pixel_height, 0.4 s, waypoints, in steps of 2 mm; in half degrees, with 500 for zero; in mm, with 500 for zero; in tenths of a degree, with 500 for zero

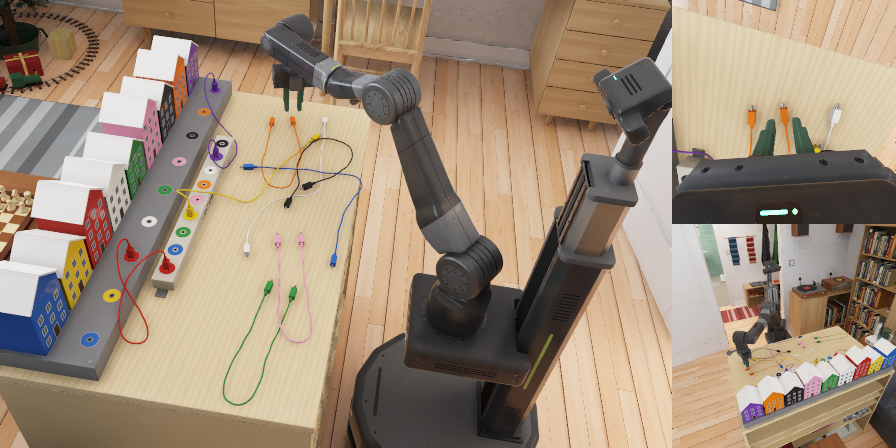R -42 1041 1511, 0 100 0, 98 0 18, 24. Base. Camera 1962, 5 70 71, 100 -7 0

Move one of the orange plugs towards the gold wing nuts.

R292117440500497500500 B500500500
